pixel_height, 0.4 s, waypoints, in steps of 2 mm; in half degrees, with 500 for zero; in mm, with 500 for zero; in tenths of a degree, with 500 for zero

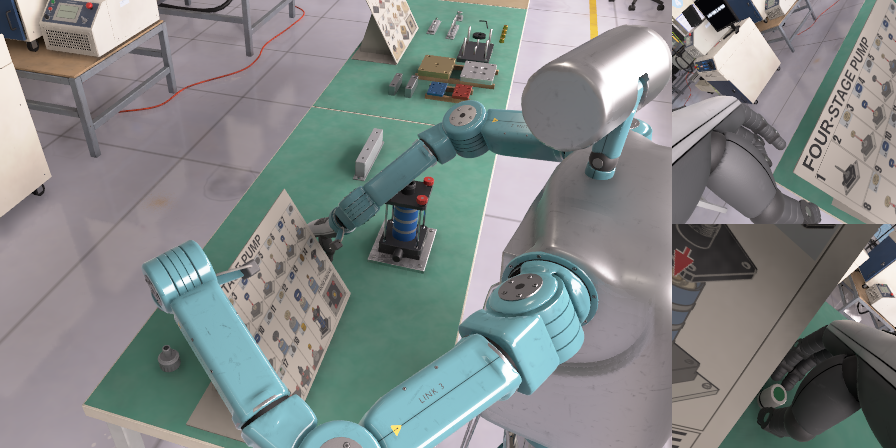R -39 956 1085, 0 100 0, -80 0 60, 30, tips 15 24 124, 24 69 125, 6 69 125. L -211 675 627, 11 99 8, 61 0 -79, 44, tips 15 -6 124, 15 -87 125, 6 -44 74. Base. Camera 1783, 0 62 79, 100 0 0

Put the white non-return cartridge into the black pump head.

R317259414500500500486t500506500i500492500m500491500 L193319554500500500499t500500500i500500500m500500500 B500500500
